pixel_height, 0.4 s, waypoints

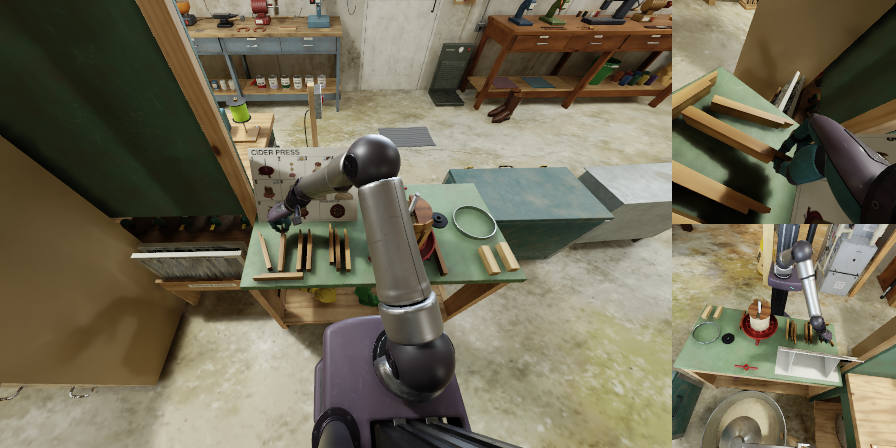R -207 716 494, 0 100 -1, -100 0 -3, 0, tips 15 36 124, 16 55 125, 6 44 67, -10 40 59, -21 40 54. Base. Camera 772, 0 81 59, 100 0 0

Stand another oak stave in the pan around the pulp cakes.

R273228186502497498500t501509497i501492497m500501496r499502497l500502497 B500500500
